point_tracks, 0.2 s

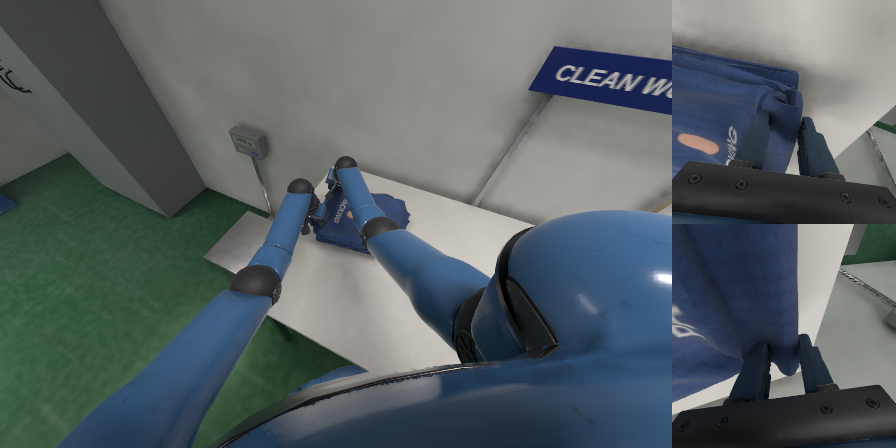R -4 -158 1015, -17 15 97, -93 -34 -11, 33. L -68 -4 892, 16 42 90, -95 -17 25, 34. Base. Head -22 52. Camera 1621, 0 -62 -79
0: (339.2, 176.7, 0.898)
1: (339.8, 188.4, 1.017)
2: (328.2, 183.9, 1.012)
10: (308.9, 206.9, 0.784)
11: (310.5, 220.8, 0.898)
12: (323.7, 223.3, 0.885)
base: (0.000, 0.000, 0.000)
head: (-0.384, 0.906)

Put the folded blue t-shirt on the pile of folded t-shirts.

0: (336.5, 177.2, 0.901)
1: (336.6, 188.1, 1.022)
2: (325.2, 183.5, 1.014)
10: (306.0, 206.8, 0.785)
11: (307.2, 220.0, 0.900)
12: (320.4, 222.6, 0.889)
